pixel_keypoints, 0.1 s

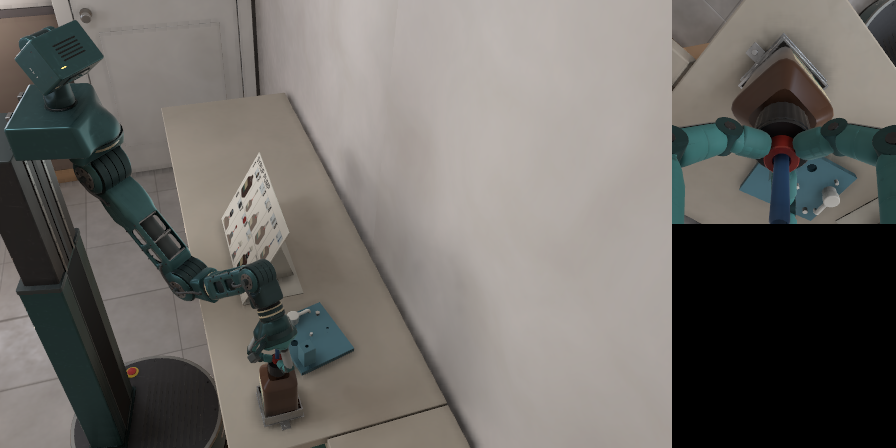R -143 331 1417, -4 76 65, -55 -56 62, 19, tips 0 -19 136, 14 8 136, -16 9 136. Base. Camera 1377, 3 -75 -66

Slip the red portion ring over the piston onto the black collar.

R439655500445713498435692502t500499500i501500500m499500500 B500500500
